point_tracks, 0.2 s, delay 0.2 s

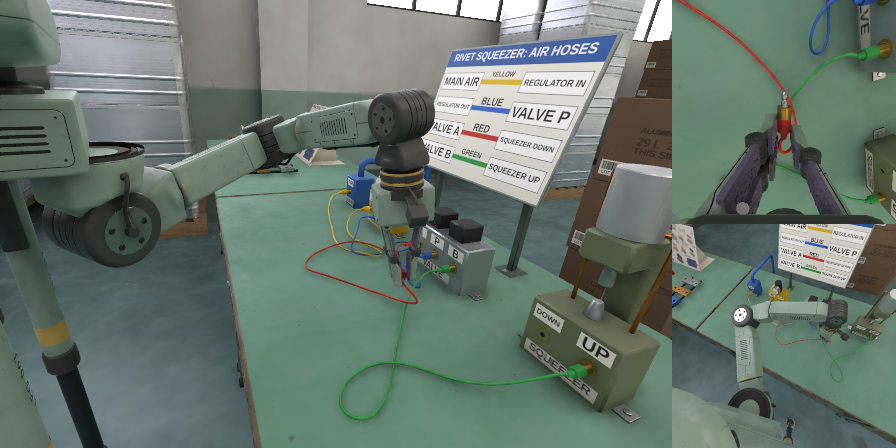R 111 77 569, 9 92 39, 99 -12 6, 13. Base. Camera 382, 4 -92 -38
0: (401.1, 201.2, 0.522)
1: (392.2, 270.6, 0.568)
2: (411.9, 268.0, 0.569)
base: (0.000, 0.000, 0.000)

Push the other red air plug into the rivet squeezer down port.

0: (453.9, 218.0, 0.475)
1: (446.7, 294.6, 0.513)
2: (460.1, 298.1, 0.500)
